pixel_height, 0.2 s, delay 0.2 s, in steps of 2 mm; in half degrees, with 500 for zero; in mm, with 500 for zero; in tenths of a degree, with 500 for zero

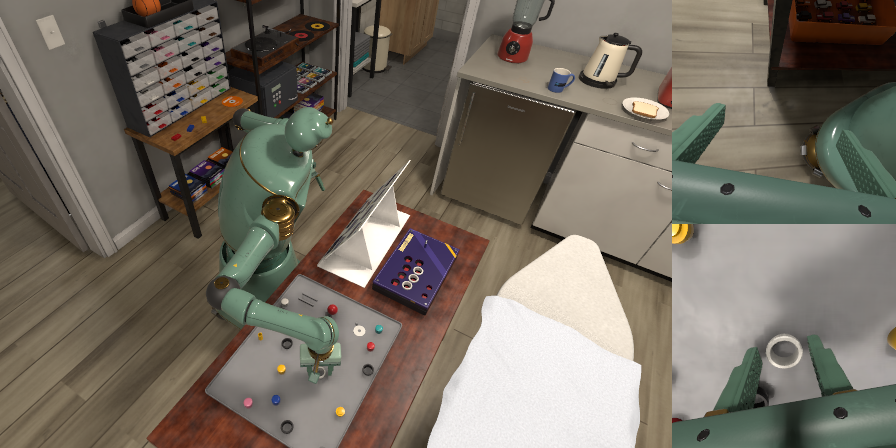R -12 1186 578, -1 100 -1, -100 -1 -6, 46. L -69 1372 1570, 45 77 -45, -71 0 -70, 110. Base. Camera 1930, 2 71 71, 100 -3 0

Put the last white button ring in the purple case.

R319370372500499500454 L313193279 B500500500
